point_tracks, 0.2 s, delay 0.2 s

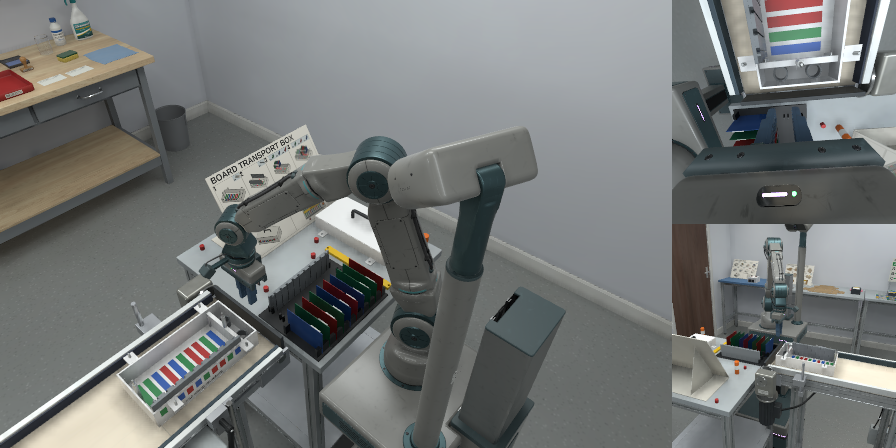R -213 173 1203, 1 77 64, -75 -42 51, 22. Base. Camera 1090, -1 -76 -65
0: (240.4, 258.8, 1.126)
1: (252.7, 298.9, 1.192)
2: (241.2, 290.3, 1.213)
base: (0.000, 0.000, 0.000)

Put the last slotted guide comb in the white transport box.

0: (273.6, 234.5, 1.217)
1: (283.3, 272.8, 1.284)
2: (272.1, 265.2, 1.305)
